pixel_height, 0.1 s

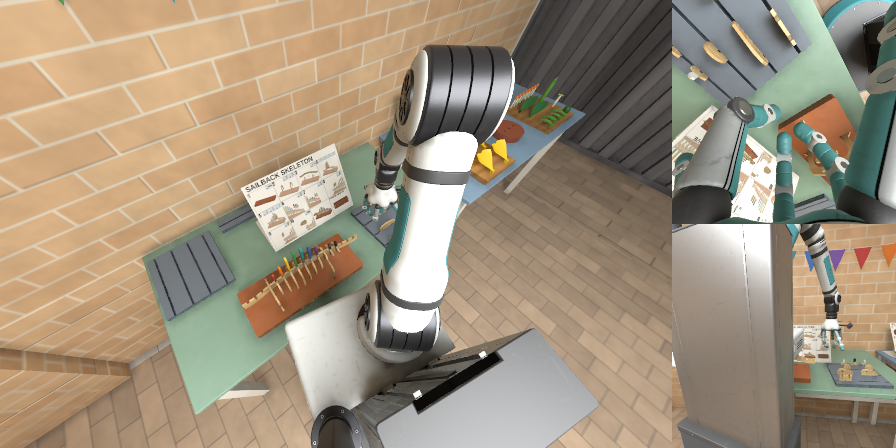R 153 712 533, 1 100 -1, -82 0 -58, 23, tips 0 -19 146, 113 -37 129, 11 16 147, -11 16 147, -112 -36 130. Base. Camera 913, 0 83 56, 100 0 0

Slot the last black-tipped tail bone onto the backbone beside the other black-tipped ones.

R377211201500501500499t500500500i499500500m500500500r500500501l500500500
